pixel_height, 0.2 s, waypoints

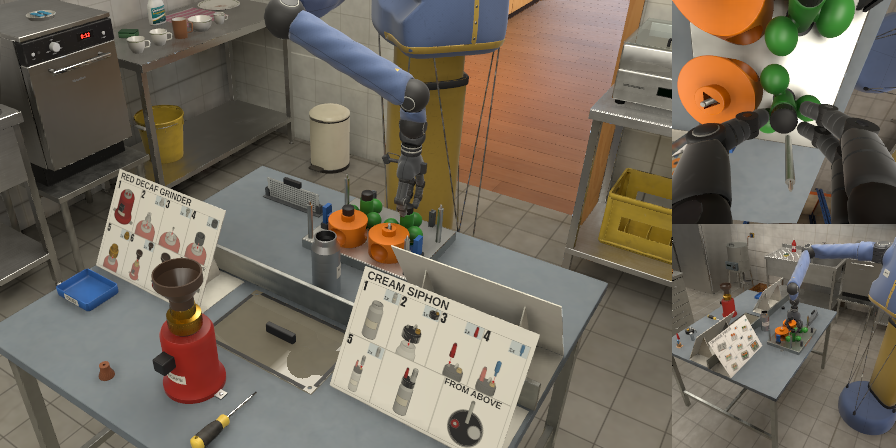R 206 1047 1736, -1 100 0, 46 1 89, 39, tips 0 -31 176, 15 30 178, -15 30 178. Base. Camera 1192, 0 54 84, 100 1 0

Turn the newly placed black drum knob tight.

R406204146500453500499t500500500i500500500m500500500 B500500500
